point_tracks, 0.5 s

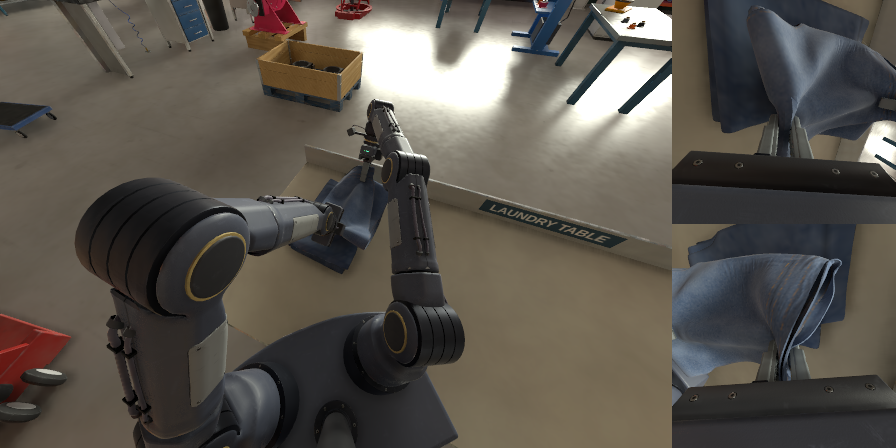R 105 -175 842, -17 84 52, 39 -42 82, 12. L -1 14 705, 22 13 97, 37 -93 4, 12. Base. Head -20 54. Camera 1574, 0 -58 -81
0: (371.2, 143.7, 0.780)
1: (361.8, 177.4, 0.829)
2: (364.2, 175.3, 0.855)
10: (324.7, 222.4, 0.588)
11: (336.5, 222.6, 0.705)
12: (332.7, 232.2, 0.704)
base: (0.000, 0.000, 0.000)
head: (-0.352, 0.950)

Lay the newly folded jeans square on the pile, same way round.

0: (371.0, 143.4, 0.780)
1: (361.8, 176.9, 0.832)
2: (363.8, 175.1, 0.853)
10: (324.3, 222.3, 0.588)
11: (335.6, 223.9, 0.705)
12: (332.9, 230.8, 0.704)
base: (0.018, 0.013, 0.000)
head: (-0.350, 0.949)
